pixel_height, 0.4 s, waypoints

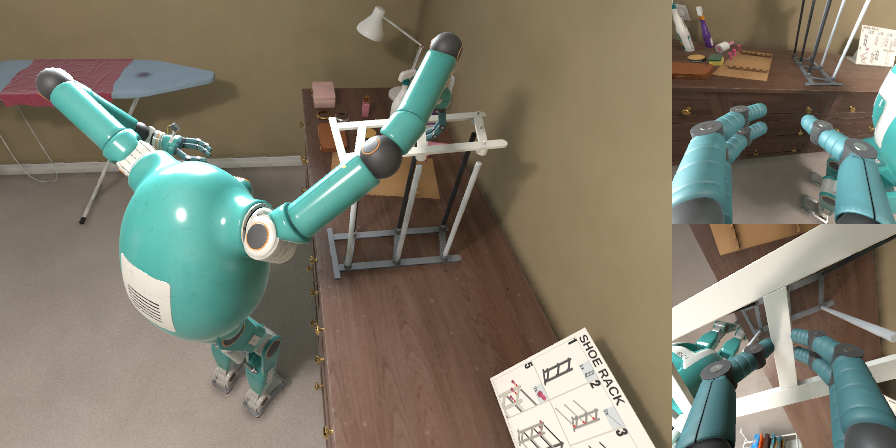R 261 618 947, -2 100 8, 98 4 -20, 16, tips 0 -18 145, 12 14 145, -12 16 146. L -436 907 1191, 95 31 -9, -7 -8 -99, 38, tips 0 28 146, 12 -27 147, -12 -27 147. Base. Camera 1105, 3 72 69, 100 -4 0

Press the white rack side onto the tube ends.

R421134477499502502485t500537478i500470484m500466481 L204154198500500500501t500501500i500500500m500500500 B500500500
